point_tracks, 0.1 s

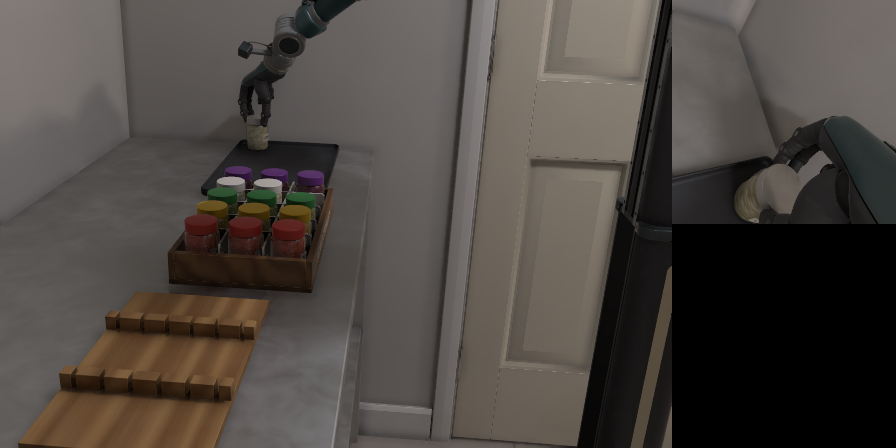R -181 -241 1647, -3 93 36, -65 -29 70, 40, tips 15 19 124, 24 73 125, 6 74 125, -10 40 62, -21 39 56. Base. Camera 446, 3 -93 -36
0: (255.1, 64.0, 1.604)
1: (263.1, 119.8, 1.627)
2: (248.2, 114.8, 1.668)
3: (0.015, 0.019, 0.124)
4: (0.024, 0.073, 0.125)
5: (0.006, 0.074, 0.125)
6: (-0.010, 0.040, 0.062)
7: (-0.021, 0.039, 0.056)
base: (0.000, 0.000, 0.000)

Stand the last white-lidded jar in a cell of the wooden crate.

0: (254.9, 48.4, 1.592)
1: (261.0, 104.3, 1.619)
2: (249.6, 100.7, 1.651)
3: (0.016, 0.033, 0.121)
4: (0.023, 0.066, 0.124)
5: (0.006, 0.066, 0.123)
6: (-0.010, 0.040, 0.059)
7: (-0.020, 0.040, 0.054)
